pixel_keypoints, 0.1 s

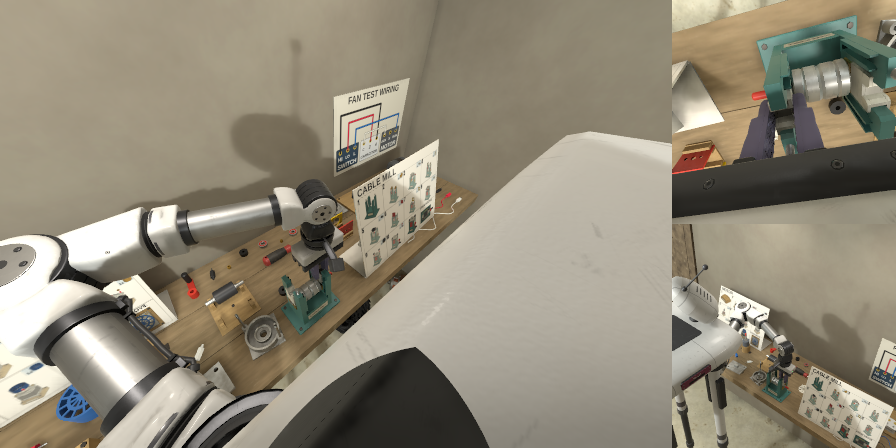R -40 118 564, -1 71 71, -75 46 -48, 19. Base. Camera 608, 0 -72 -69

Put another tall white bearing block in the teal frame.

R481526510491563514475581502 B500500500
